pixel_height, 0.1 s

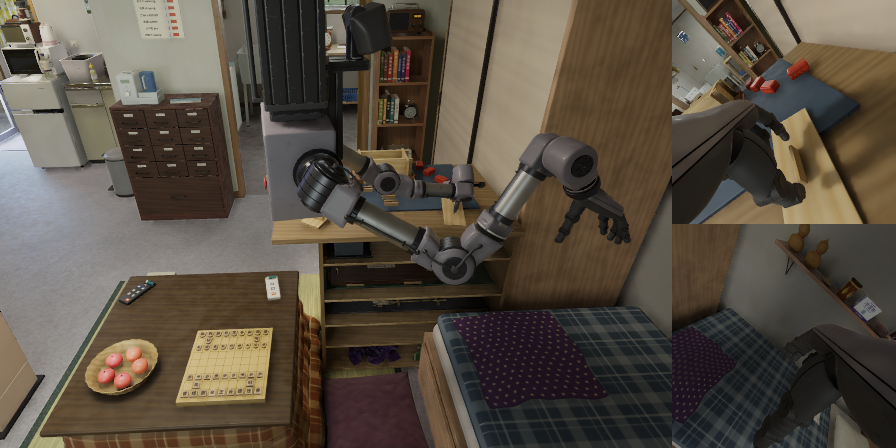R 545 523 794, 0 100 0, 98 0 17, 96, tips 15 -12 123, 26 105 124, 5 106 125, -16 106 122, -40 102 103. L 481 868 1562, 0 100 8, -1 8 -100, 39, tips 15 -10 124, 24 -84 126, 5 -43 74, -11 -40 66, -27 -38 60. Base. Camera 914, 0 52 85, 100 1 0

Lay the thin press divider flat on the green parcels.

R583234391t500500500 L452206034500500500495t500496500i500504500m500500501r500500501l500500501 B500500500
